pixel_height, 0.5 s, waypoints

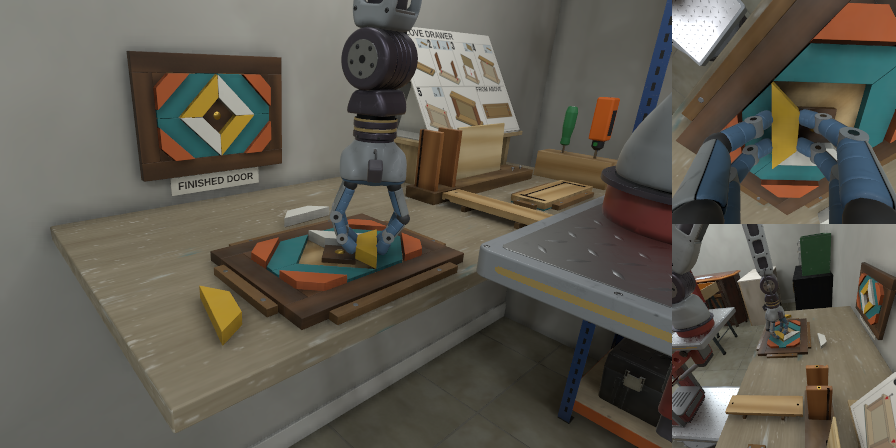R 56 248 614, 0 100 -1, -100 0 2, 25, tips 18 -18 147, 18 23 147, -18 21 147, -18 -21 146. Camera 287, 1 34 94, 100 -4 0

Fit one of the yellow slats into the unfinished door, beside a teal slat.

R368242034500500500485t500513496i500483495m500484494r500514495
